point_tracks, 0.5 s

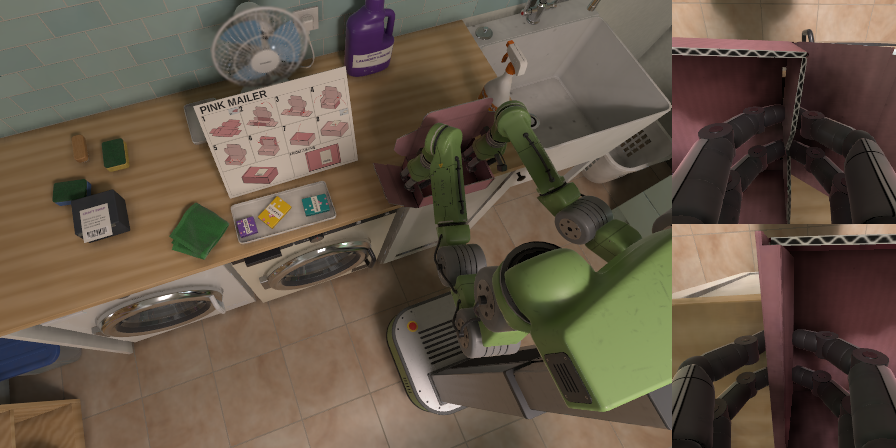R 444 -194 1264, -4 30 95, -95 28 -13, 11, tips 18 -14 144, 18 14 142, -18 13 143, -18 -14 143. L 240 -127 1226, -11 31 94, -95 25 -19, 0, tips 18 8 146, 18 -5 146, -18 -4 146, -18 9 146. Base. Camera 2021, 2 -36 -93
0: (490.3, 143.3, 1.149)
1: (479.2, 160.6, 1.266)
2: (470.3, 163.2, 1.262)
3: (0.018, -0.014, 0.144)
4: (0.018, 0.014, 0.142)
5: (-0.018, 0.013, 0.143)
6: (-0.018, -0.014, 0.143)
10: (425.4, 164.3, 1.113)
11: (409.8, 182.6, 1.224)
12: (415.7, 181.1, 1.228)
13: (0.018, 0.008, 0.146)
14: (0.018, -0.005, 0.146)
15: (-0.018, -0.004, 0.146)
16: (-0.018, 0.009, 0.146)
base: (0.000, 0.000, 0.000)

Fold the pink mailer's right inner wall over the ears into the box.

0: (492.1, 142.5, 1.151)
1: (479.3, 160.4, 1.266)
2: (473.5, 162.0, 1.263)
3: (0.018, -0.003, 0.140)
4: (0.018, -0.002, 0.137)
5: (-0.018, -0.005, 0.137)
6: (-0.018, 0.005, 0.137)
10: (424.5, 165.8, 1.120)
11: (409.1, 184.3, 1.231)
12: (415.1, 182.7, 1.235)
13: (0.019, -0.002, 0.141)
14: (0.016, 0.006, 0.141)
15: (-0.020, 0.005, 0.142)
16: (-0.020, -0.005, 0.140)
base: (0.000, 0.000, 0.001)
